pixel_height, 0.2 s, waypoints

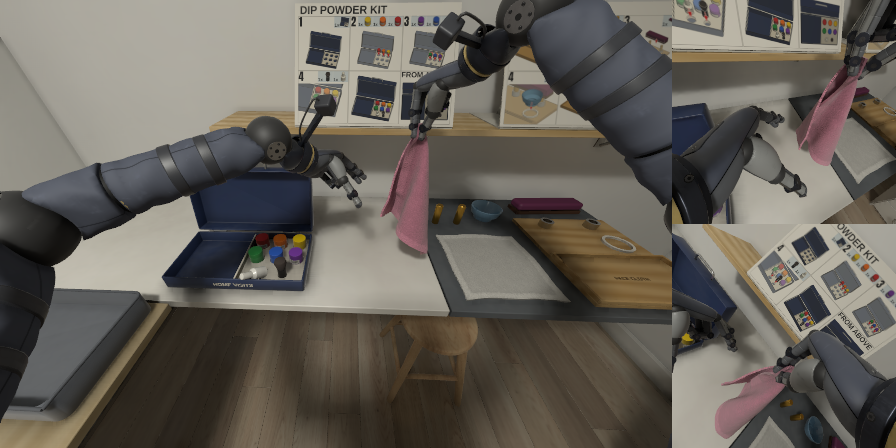R 169 133 498, -7 99 16, -38 -17 91, 0, tips 12 40 125, 23 48 124, 7 52 127, -10 43 56, -22 42 51. L 50 246 467, 69 72 -9, -13 0 -99, 96, tips 15 12 123, 23 -106 124, 7 -106 125, -10 -40 66, -22 -39 59. Base. Head -4 36. Camera 497, 0 59 81, 100 0 0

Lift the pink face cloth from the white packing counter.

R418131364t510547471i494482489m496474483r500500500l500500500 L358188251t500500499i500499500m500500500r500500500l500500500 B500500500
